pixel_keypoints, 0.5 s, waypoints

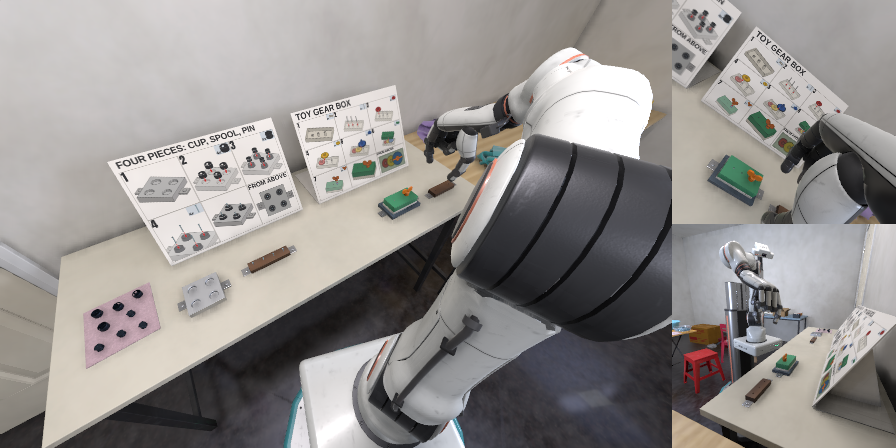R 284 -157 681, 1 59 80, -50 -70 52, 38, tips 21 26 176, 22 107 178, 9 62 105, -14 57 94, -30 56 84. Base. Head -15 49. Camera 622, 0 -66 -75

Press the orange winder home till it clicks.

done
